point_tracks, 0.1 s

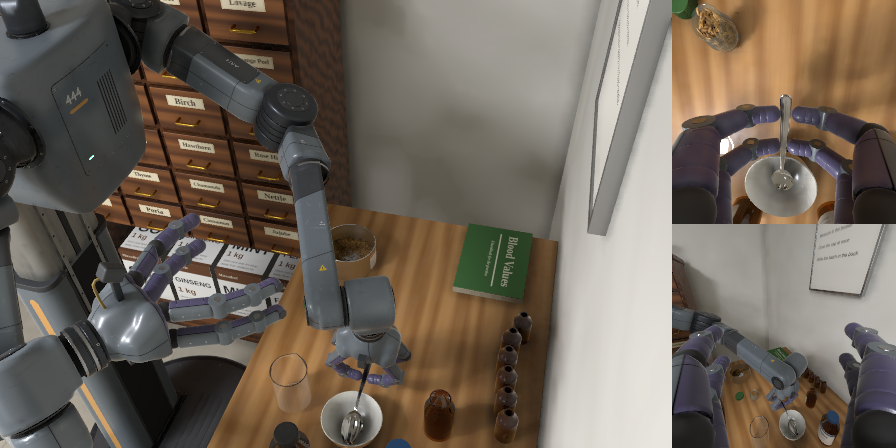R -135 54 814, 74 -44 50, 67 43 -61, 151, tips 22 -87 176, 22 87 176, -22 87 176, -22 -87 176. L 59 277 1233, 2 58 82, 96 20 -17, 12, tips 22 17 156, 22 -13 156, -22 -13 156, -22 14 156. Camera 1094, -6 -73 -68
0: (142.5, 314.0, 0.753)
1: (191.5, 235.3, 0.866)
2: (268.6, 300.1, 0.762)
3: (0.022, -0.087, 0.176)
4: (0.022, 0.087, 0.176)
5: (-0.022, 0.087, 0.176)
6: (-0.022, -0.087, 0.176)
10: (367.4, 341.1, 1.135)
11: (374.1, 370.1, 1.230)
12: (358.0, 366.1, 1.235)
13: (0.022, 0.017, 0.156)
14: (0.022, -0.013, 0.156)
15: (-0.022, -0.013, 0.156)
16: (-0.022, 0.014, 0.156)

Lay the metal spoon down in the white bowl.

0: (142.4, 314.0, 0.753)
1: (191.4, 235.3, 0.866)
2: (268.6, 300.0, 0.762)
10: (367.3, 341.1, 1.135)
11: (379.2, 371.5, 1.228)
12: (352.8, 364.8, 1.237)
13: (0.022, 0.029, 0.158)
14: (0.022, -0.027, 0.156)
15: (-0.022, -0.028, 0.156)
16: (-0.022, 0.027, 0.156)
